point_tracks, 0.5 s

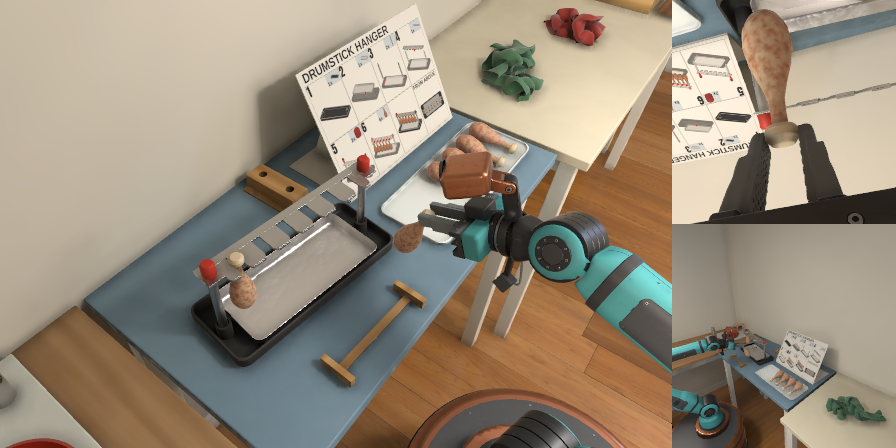R 157 -16 874, -69 -20 69, -67 54 -51, 24. Camera 838, 0 -69 -73
0: (497.1, 229.1, 0.792)
1: (438.5, 206.4, 0.886)
2: (423.1, 220.8, 0.863)

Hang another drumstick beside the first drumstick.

0: (471.3, 235.4, 0.763)
1: (415.8, 217.7, 0.863)
2: (399.6, 232.0, 0.842)
